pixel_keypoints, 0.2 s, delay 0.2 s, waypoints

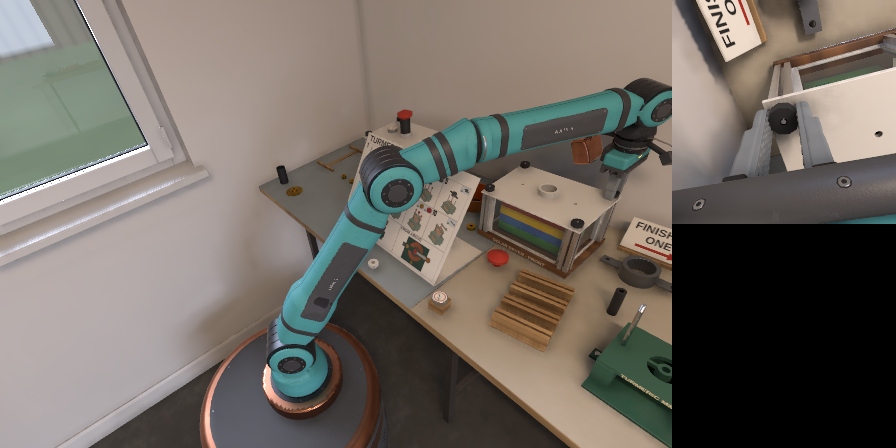R 678 -78 900, 15 77 61, -82 45 -36, 23. Base. Camera 754, -15 -78 -60

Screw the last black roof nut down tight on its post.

R790385499781444502767459497 B500500500
